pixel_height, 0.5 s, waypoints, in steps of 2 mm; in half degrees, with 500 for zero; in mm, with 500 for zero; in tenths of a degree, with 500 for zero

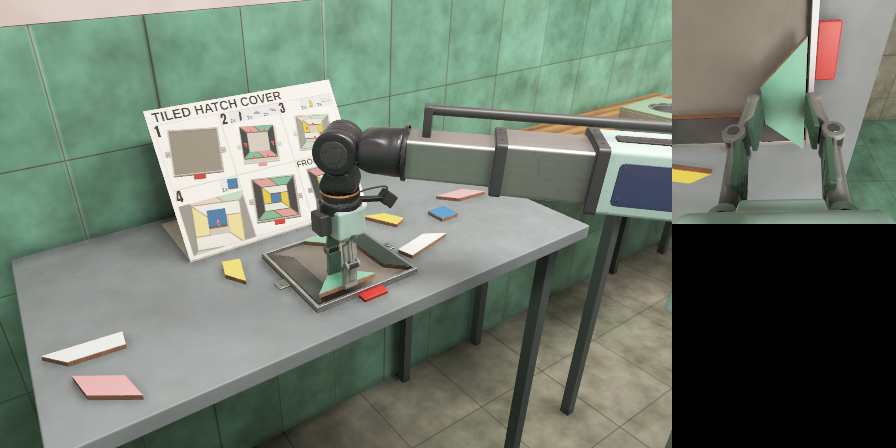R -3 504 774, 0 100 0, 53 0 -85, 37. Base. Camera 1384, -1 47 88, 100 3 0

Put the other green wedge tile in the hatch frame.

R342279434500500500495
